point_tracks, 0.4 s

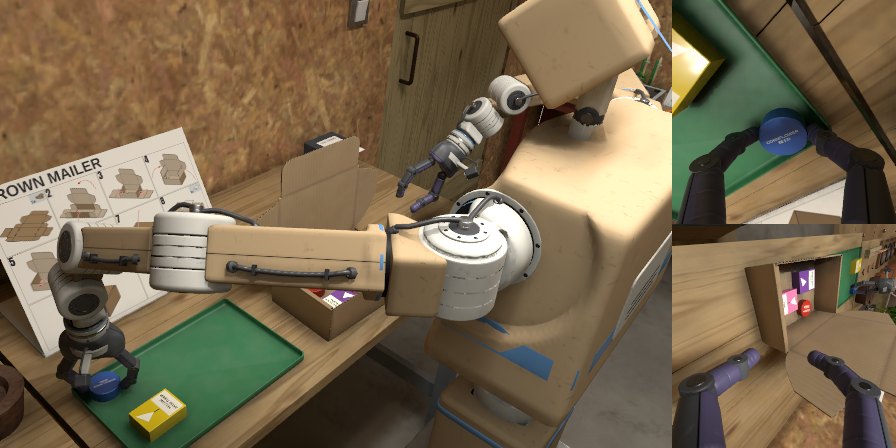R 157 -53 1310, -67 74 2, -51 -45 -73, 50, tips 0 -34 146, 0 33 147. L -379 260 991, -11 73 67, -98 4 -19, 45, tips 0 30 146, 0 -31 147. Base. Camera 1603, 8 -84 -54
0: (445.7, 156.9, 1.308)
1: (414.7, 205.8, 1.335)
2: (400.9, 190.2, 1.284)
3: (0.000, -0.034, 0.146)
4: (0.000, 0.033, 0.147)
10: (90.5, 337.9, 0.910)
11: (81.4, 384.4, 0.984)
12: (123.5, 380.9, 0.997)
13: (0.000, 0.030, 0.146)
14: (0.000, -0.031, 0.147)
base: (0.000, 0.000, 0.000)

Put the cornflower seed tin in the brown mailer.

0: (445.7, 157.0, 1.308)
1: (414.6, 205.9, 1.335)
2: (400.8, 190.2, 1.284)
4: (0.000, 0.034, 0.147)
10: (90.1, 336.5, 0.910)
11: (86.4, 382.7, 0.985)
12: (118.0, 380.1, 0.995)
13: (0.000, 0.020, 0.144)
14: (0.000, -0.015, 0.143)
